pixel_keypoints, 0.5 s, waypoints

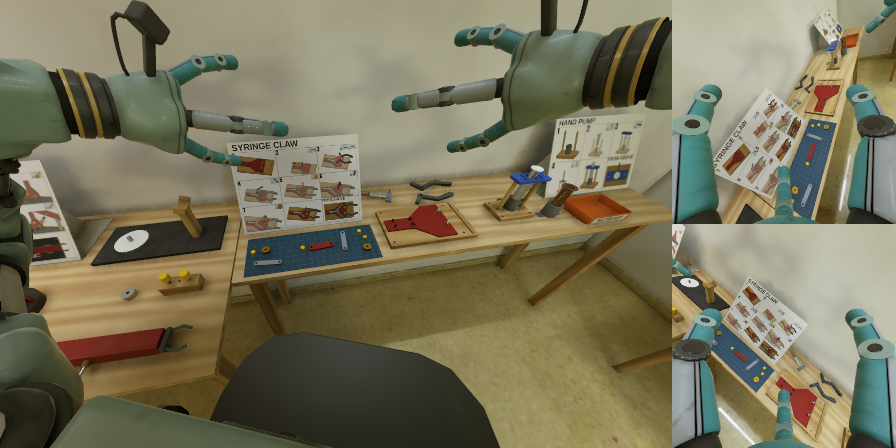R 151 -176 318, -54 -28 79, 83 -33 45, 142, tips 0 -82 147, 71 41 147, -71 41 147. L -137 -158 341, 65 -25 72, 74 40 -54, 142, tips 0 82 147, 71 -41 147, -71 -41 147. Base. Camera 581, 0 -71 -70

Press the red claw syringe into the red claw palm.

R718286511569321507639308507 L314330504444357505387333503 B545437533
